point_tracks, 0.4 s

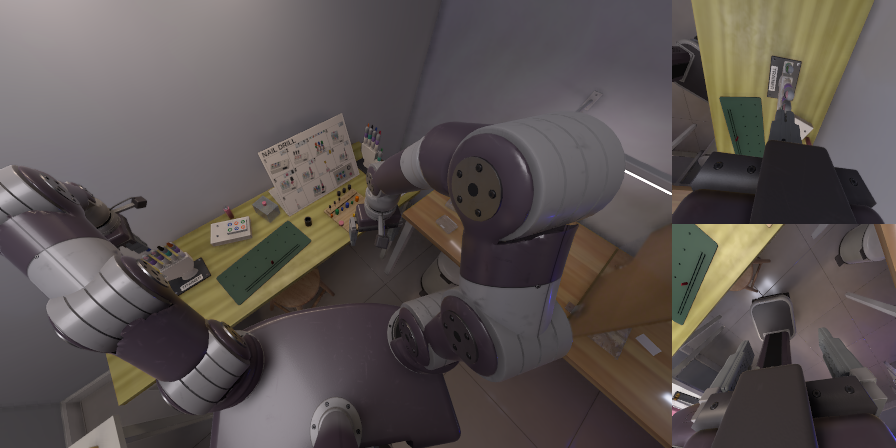R 96 34 649, 0 54 84, 99 -12 8, 94. L -568 67 705, -2 52 85, -61 -68 40, 1. Base. Camera 1679, 0 -54 -84
0: (377.8, 209.3, 0.548)
1: (350.1, 238.4, 0.645)
2: (391.9, 233.2, 0.653)
10: (106.8, 224.9, 0.603)
11: (138.2, 243.5, 0.710)
12: (140.3, 248.8, 0.701)
base: (0.000, 0.000, 0.000)

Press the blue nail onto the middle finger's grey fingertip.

0: (377.9, 209.2, 0.548)
1: (350.1, 238.3, 0.645)
2: (391.9, 233.2, 0.654)
10: (108.5, 226.7, 0.608)
11: (139.2, 244.8, 0.715)
12: (141.3, 249.7, 0.707)
